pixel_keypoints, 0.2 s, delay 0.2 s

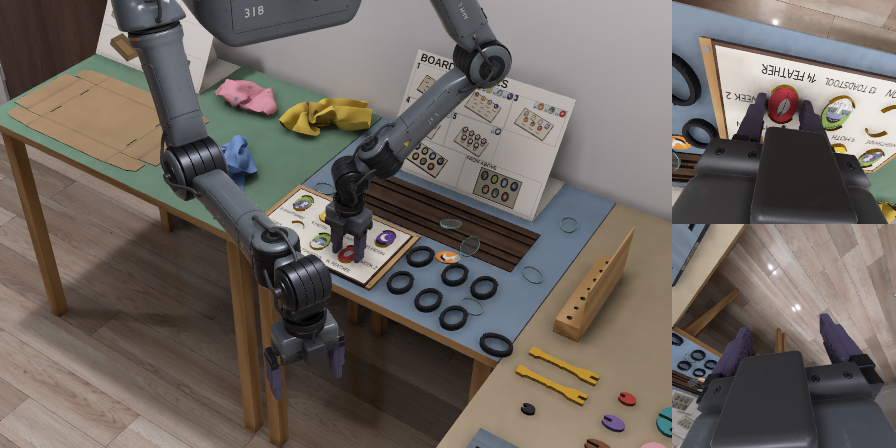R -48 247 1458, 0 77 63, -90 27 -33, 94. L 28 61 2037, 0 77 64, -82 -36 44, 48. Base. Camera 1361, 0 -77 -63

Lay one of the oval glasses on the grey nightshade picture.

R468649500 L510452501496507499523520502
